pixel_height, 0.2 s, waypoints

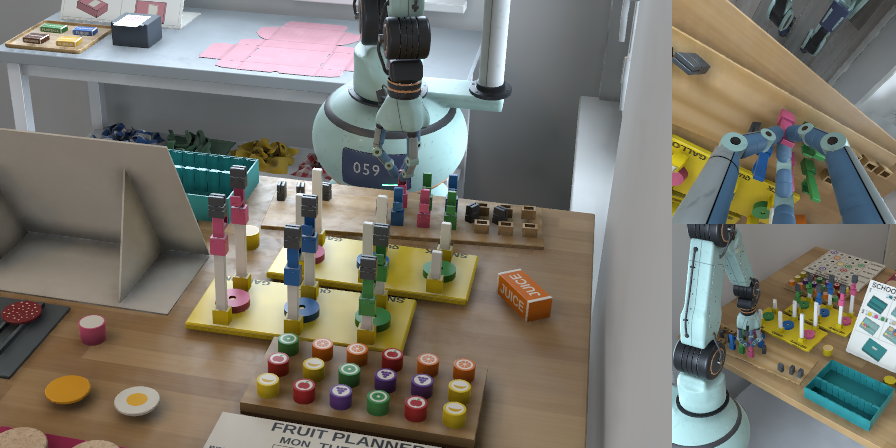R 128 783 1713, 0 100 0, 99 0 -13, 4, tips 0 -9 146, 9 5 145, -10 5 146. Base. Camera 862, 1 46 89, 100 -1 0

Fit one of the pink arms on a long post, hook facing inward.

R400162096500500500496t500508496i488494493m513493492 B500500500
